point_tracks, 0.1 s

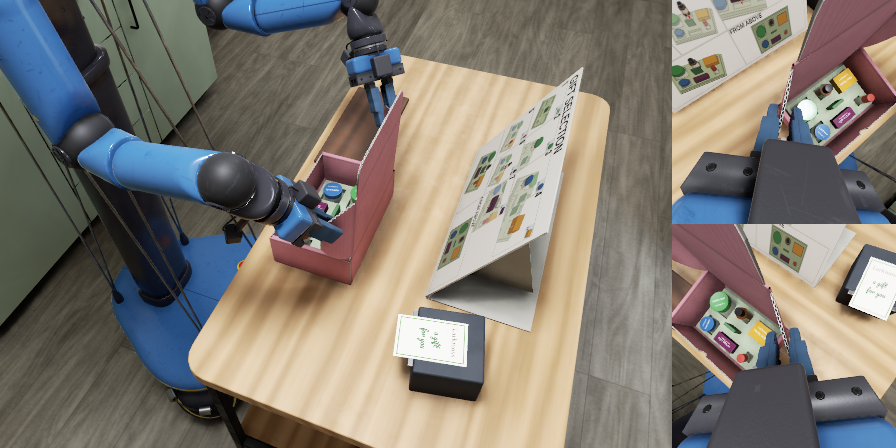R -11 8 888, 59 29 76, 41 70 -58, 16. L 97 -203 1058, 25 94 22, -93 30 -22, 17. Base. Camera 880, -2 -63 -77
0: (278.3, 204.6, 0.798)
1: (323.5, 219.9, 0.899)
2: (332.5, 235.8, 0.878)
10: (370.8, 54.4, 1.032)
11: (376.9, 120.0, 1.054)
12: (394.2, 115.1, 1.063)
base: (0.000, 0.000, 0.000)

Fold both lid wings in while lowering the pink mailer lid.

0: (279.3, 190.6, 0.805)
1: (323.9, 214.6, 0.903)
2: (329.8, 230.9, 0.881)
10: (364.2, 56.0, 1.016)
11: (374.3, 121.7, 1.048)
12: (390.3, 115.2, 1.059)
